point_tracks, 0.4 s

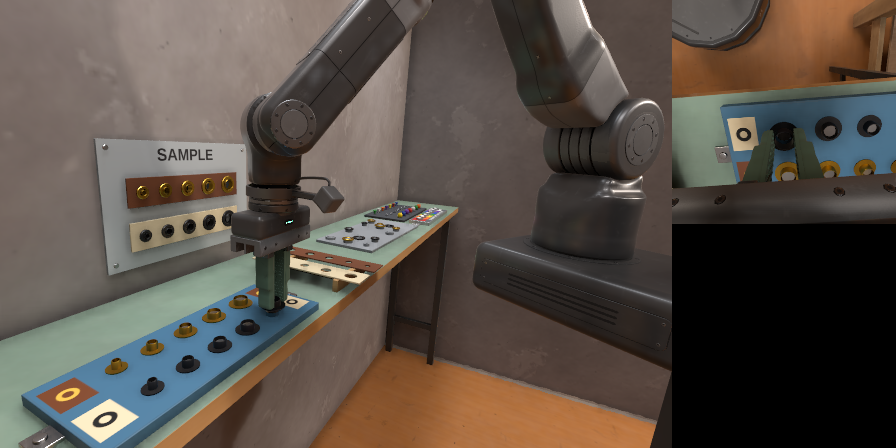R -86 98 481, -4 98 22, -46 17 -87, 20. Base. Camera 244, 5 -98 -22
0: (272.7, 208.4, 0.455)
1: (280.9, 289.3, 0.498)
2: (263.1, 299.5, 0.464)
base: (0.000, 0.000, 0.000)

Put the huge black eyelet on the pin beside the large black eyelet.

0: (272.0, 213.9, 0.456)
1: (276.0, 296.7, 0.491)
2: (267.0, 302.0, 0.473)
